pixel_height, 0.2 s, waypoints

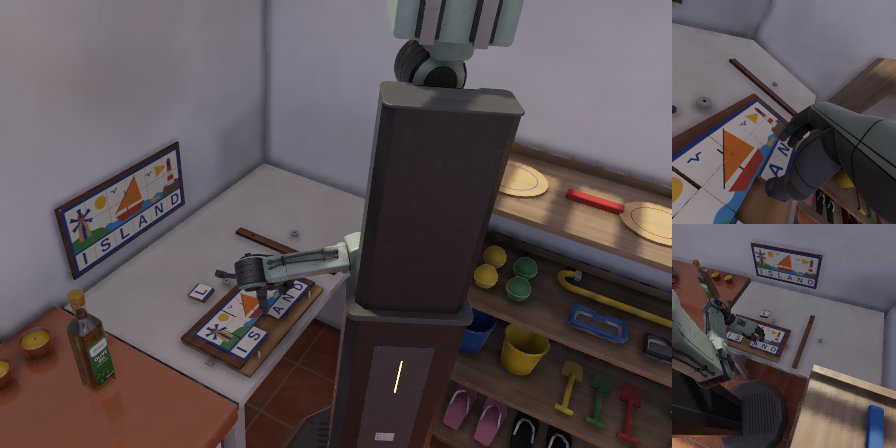R -92 1073 1106, 5 99 11, 37 -12 92, 67, tips 19 13 149, 30 99 150, 8 99 150, -14 49 79. Base. Camera 1145, 5 59 81, 100 -8 0

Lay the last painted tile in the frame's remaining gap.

R262291078493476503499t500500500i500500500m500500500r500500500 B500500500
